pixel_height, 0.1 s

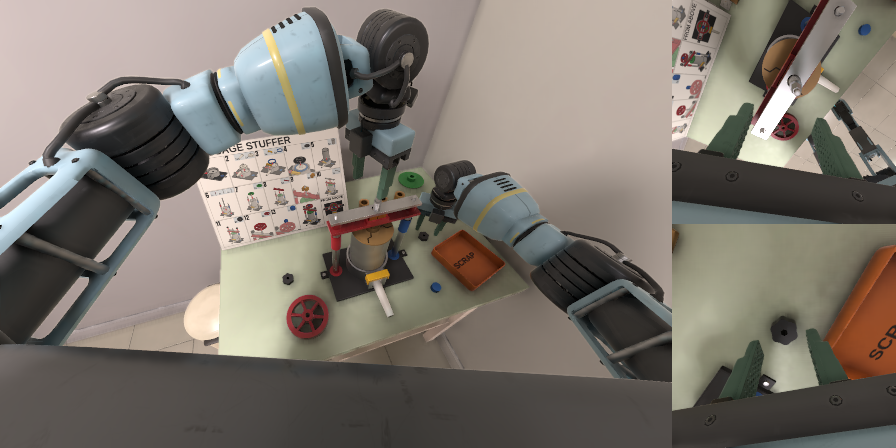R 292 561 444, -1 100 0, 92 1 -39, 46. L 66 285 342, 0 100 -1, 57 -1 -82, 63. Base. Camera 616, 0 77 64, 100 0 0

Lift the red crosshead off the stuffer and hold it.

R426228055 L378181326500526499500 B500500500
